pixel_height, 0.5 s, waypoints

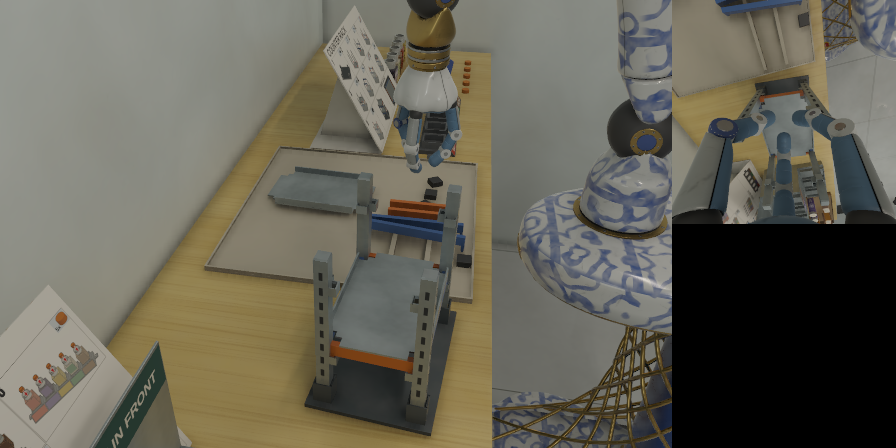R 129 450 868, 1 100 2, 56 1 -83, 23, tips 0 -20 147, 17 10 147, -17 10 147. Base. Camera 749, 0 55 84, 100 0 0

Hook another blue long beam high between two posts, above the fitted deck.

R422129288505553502499t500500500i500500500m499500499 B500499500
